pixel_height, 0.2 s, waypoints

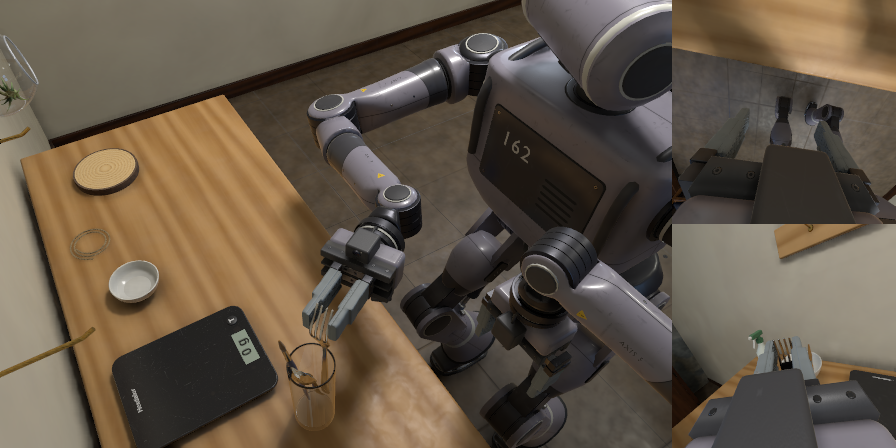R -16 533 326, -49 -6 -87, -87 3 49, 23. L 237 667 352, 0 100 0, -50 0 86, 94. Camera 787, 0 75 66, 100 0 0

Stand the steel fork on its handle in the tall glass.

R324342200501500500477 L511354120
